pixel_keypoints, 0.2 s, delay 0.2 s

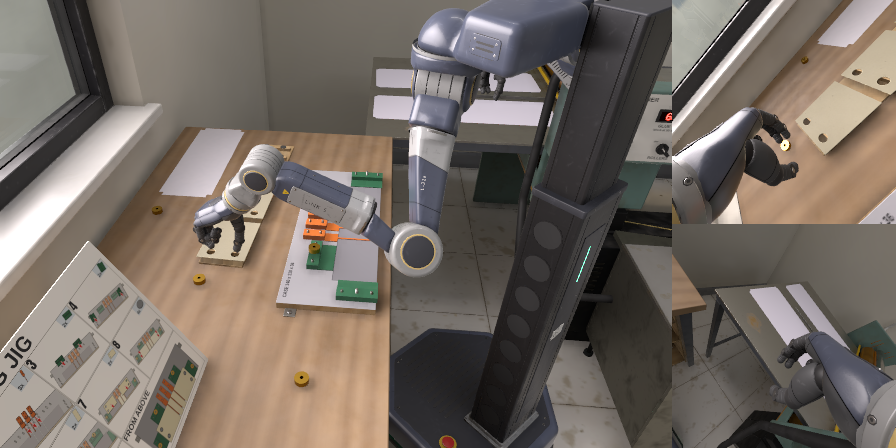R 450 -383 1493, 0 80 59, -33 -56 76, 37, tips 15 21 125, 24 73 126, 6 72 125, -10 41 66, -21 39 59. L -229 39 1057, 0 80 60, 94 21 -28, 39, tips 15 -20 124, 24 -74 125, 6 -74 125, -10 -40 66, -21 -39 60. Base. Camera 1578, 1 -80 -60

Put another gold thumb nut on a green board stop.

R661241500659309498646296502t500500500i500499500m500500500r500500500l500500500 L350473498372547504347543492t499500500r500500499l499500499 B500500500
